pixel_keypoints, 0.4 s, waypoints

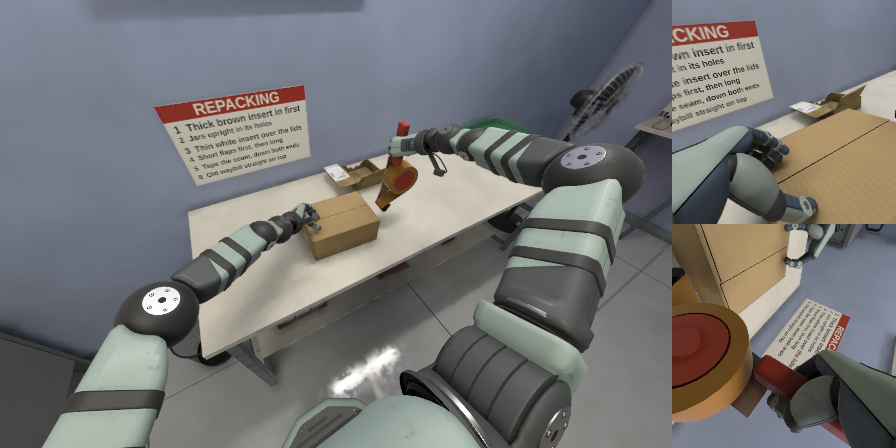R 194 -238 729, 5 -27 96, -100 6 7, 0, tips 14 35 101, 14 44 103, 4 27 90, -7 21 80. L -69 -16 746, 55 30 78, 33 78 -53, 56, tips 13 -5 104, 18 -74 105, 3 -74 105, -10 -74 102. Base. Head -30 46. Camera 648, 0 -69 -72

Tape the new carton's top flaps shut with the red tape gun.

R560396523555397520549398520t502517492i502488494m500496495r500497496 L453476512482510506475481513t491503499i500499500m500500500r497497501 B500500500
